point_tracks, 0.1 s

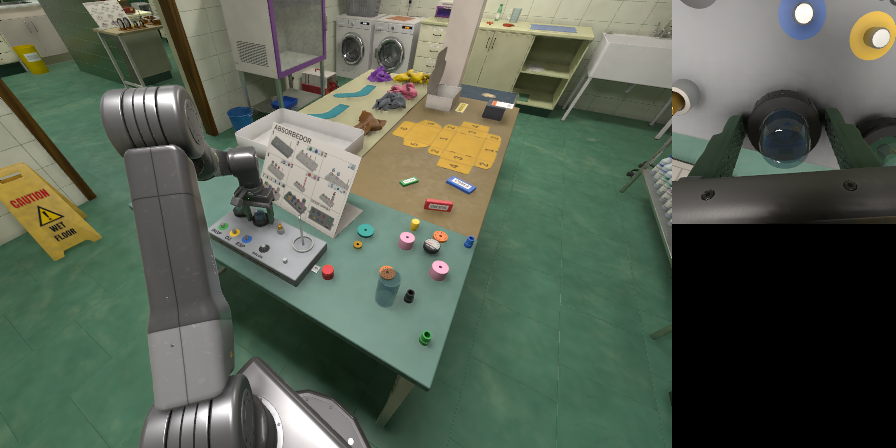R -256 -19 912, 0 71 71, -98 -13 13, 68. Base. Head -52 45. Camera 696, 0 -70 -71
0: (252.1, 189.5, 0.827)
1: (272.0, 219.2, 0.907)
2: (247.7, 215.9, 0.918)
base: (0.000, 0.000, 0.000)
head: (-0.908, 0.787)

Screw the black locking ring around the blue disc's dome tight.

0: (252.1, 189.5, 0.827)
1: (266.4, 218.4, 0.909)
2: (253.2, 216.6, 0.916)
